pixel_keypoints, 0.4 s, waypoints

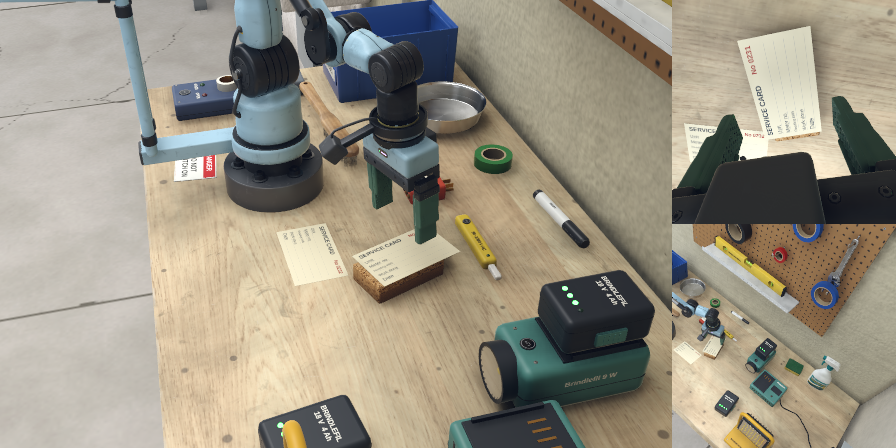R 88 -13 1018, 9 78 62, 54 49 -69, 84. Camera 699, -3 -80 -60

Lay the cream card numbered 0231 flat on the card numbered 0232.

R564397519
